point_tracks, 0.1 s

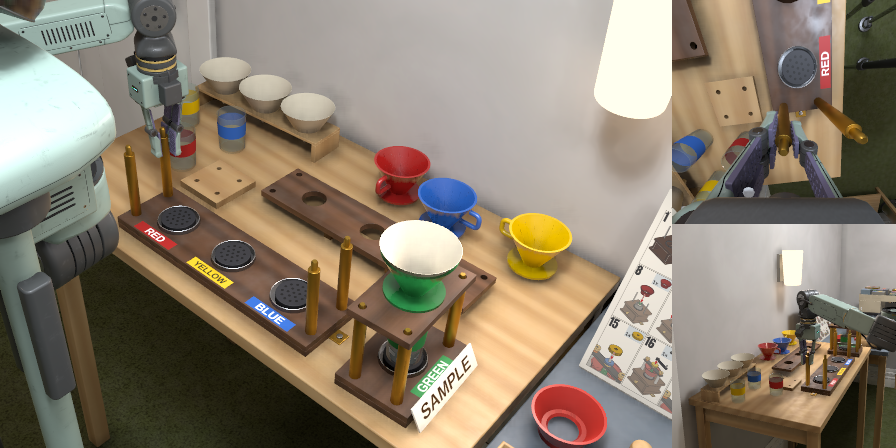R -297 -138 1379, -6 78 62, -75 37 -54, 16. Base. Camera 906, 6 -78 -62
0: (157.3, 80.9, 1.304)
1: (171.6, 139.7, 1.389)
2: (153.4, 146.4, 1.369)
base: (0.000, 0.000, 0.000)

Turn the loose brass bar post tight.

0: (157.5, 80.7, 1.305)
1: (168.8, 142.4, 1.382)
2: (156.9, 143.1, 1.378)
